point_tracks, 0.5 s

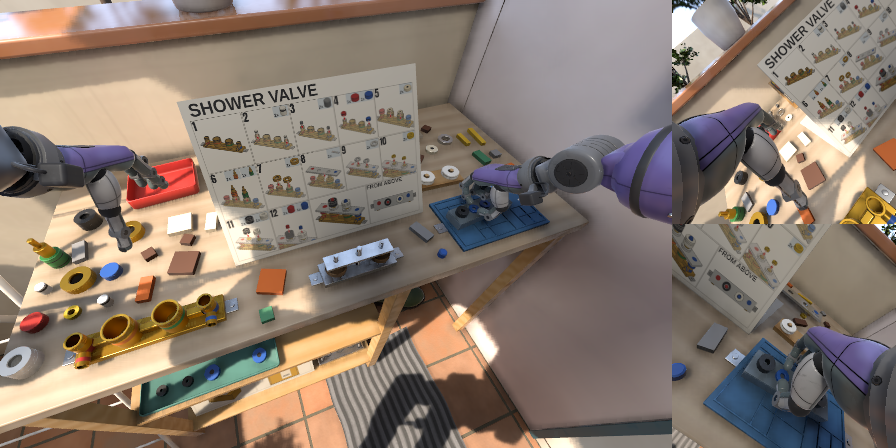R 301 -33 608, 0 62 78, -43 -71 56, 8, tips 18 30 107, 18 62 108, 7 45 63, -10 43 56. L -285 -21 412, 0 62 78, 0 78 -62, 96, tips 15 12 123, 21 -106 124, 4 -106 125, -13 -107 122. Base. Head 0 52. Camera 489, 0 -62 -78
0: (498.4, 164.6, 0.514)
1: (477.9, 212.4, 0.600)
2: (468.8, 203.7, 0.616)
3: (0.018, 0.030, 0.107)
4: (0.018, 0.062, 0.108)
5: (0.007, 0.045, 0.063)
6: (-0.010, 0.043, 0.056)
10: (84.3, 139.4, 0.318)
11: (123.1, 241.5, 0.376)
12: (157.2, 181.7, 0.448)
13: (0.015, 0.012, 0.123)
14: (0.021, -0.106, 0.124)
15: (0.004, -0.106, 0.125)
16: (-0.013, -0.107, 0.122)
base: (0.000, 0.000, 0.000)
head: (0.001, 0.902)

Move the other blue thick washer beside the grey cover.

0: (498.1, 165.1, 0.515)
1: (477.6, 212.5, 0.602)
2: (468.9, 204.3, 0.617)
3: (0.018, 0.031, 0.107)
4: (0.018, 0.062, 0.109)
6: (-0.010, 0.043, 0.057)
10: (84.4, 139.4, 0.318)
11: (123.2, 241.5, 0.376)
12: (157.2, 181.7, 0.448)
